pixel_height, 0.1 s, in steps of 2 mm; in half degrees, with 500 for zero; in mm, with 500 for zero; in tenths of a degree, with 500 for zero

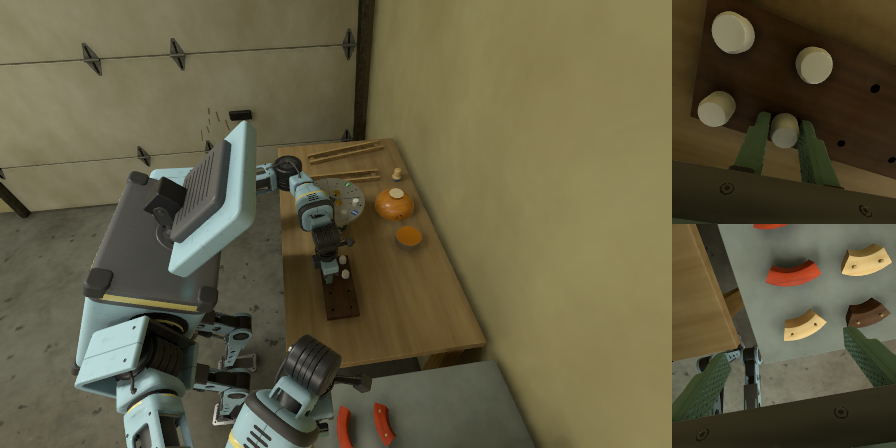R -37 744 184, 1 100 0, 15 0 -99, 110. L -31 937 610, 1 100 0, 27 0 -96, 28. Base. Camera 1769, 0 74 67, 100 0 0

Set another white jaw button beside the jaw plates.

R319398513 L327275415500500500474 B500500500
